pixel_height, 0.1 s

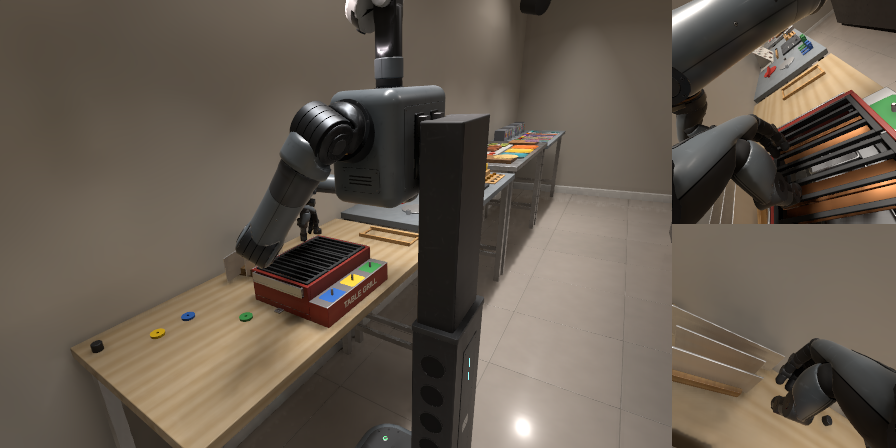R -208 459 1419, -3 100 2, -76 -4 65, 17, tips 17 30 123, 25 64 125, 6 63 124, -13 40 66. L -124 467 1232, -2 100 2, -36 2 -93, 50, tips 17 -15 124, 27 -82 125, 6 -80 124, -13 -40 66. Base. Camera 656, -2 33 94, 100 6 0

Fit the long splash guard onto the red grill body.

R277218195501489502499t500500500i500501500m500500500r500500500 L294236191499484499502t500503500i500501500m500499500r500500500
